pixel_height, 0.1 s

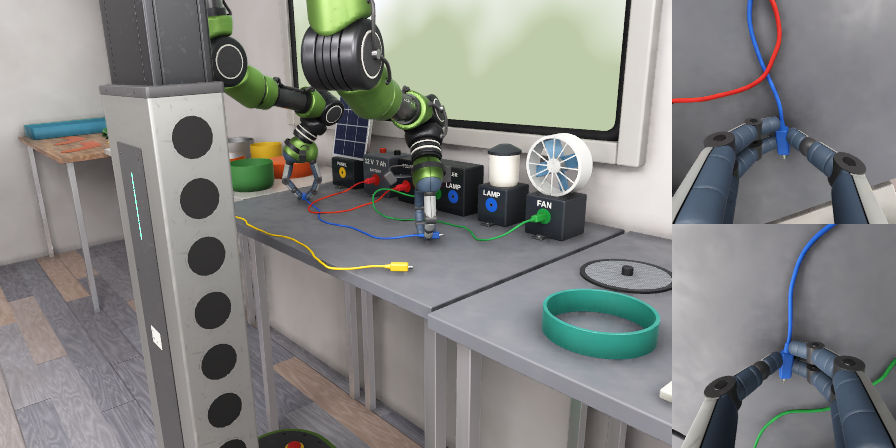R 168 350 1100, 0 100 0, 1 0 100, 5, tips 0 -9 144, 12 13 146, -12 13 147. L -103 347 1471, 0 100 0, -100 0 -4, 5, tips 0 10 143, 12 -12 146, -12 -12 147. Base. Camera 371, -1 28 96, 100 5 0

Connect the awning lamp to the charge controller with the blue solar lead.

R429220042504492501495t500528482i500476488m500474487 L298187047500508499495t500472483i500523489m500526487 B500500500
